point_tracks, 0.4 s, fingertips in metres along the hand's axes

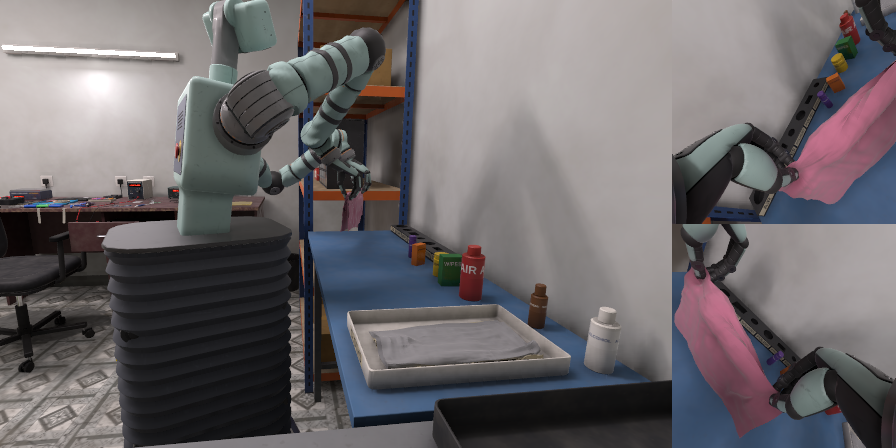R 38 -85 1062, -1 98 19, 100 1 2, 0, tips 13 34 104, 17 46 105, 4 45 105. L 85 -120 1246, -2 98 20, -97 -7 25, 0, tips 14 -35 103, 17 -48 105, 3 -48 105. Base. Camera 308, 1 -98 -19
0: (348.1, 155.3, 1.040)
1: (344.1, 195.3, 1.062)
2: (350.6, 195.4, 1.062)
3 thumb: (0.013, 0.034, 0.104)
4 index: (0.017, 0.046, 0.105)
5 middle: (0.004, 0.045, 0.105)
10: (359.9, 155.4, 1.223)
11: (356.1, 189.4, 1.249)
12: (361.6, 189.6, 1.244)
13 thumb: (0.014, -0.035, 0.103)
14 index: (0.017, -0.048, 0.105)
15 middle: (0.003, -0.048, 0.105)
base: (0.000, 0.000, 0.000)

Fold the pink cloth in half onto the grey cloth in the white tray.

0: (348.0, 155.2, 1.039)
1: (344.0, 195.2, 1.061)
2: (350.5, 195.3, 1.062)
3 thumb: (0.014, 0.045, 0.099)
4 index: (0.017, 0.037, 0.102)
5 middle: (0.003, 0.042, 0.103)
10: (359.8, 155.3, 1.222)
11: (356.0, 189.3, 1.248)
12: (361.5, 189.5, 1.243)
13 thumb: (0.014, -0.038, 0.103)
14 index: (0.017, -0.046, 0.104)
15 middle: (0.003, -0.047, 0.105)
base: (0.000, -0.015, -0.187)
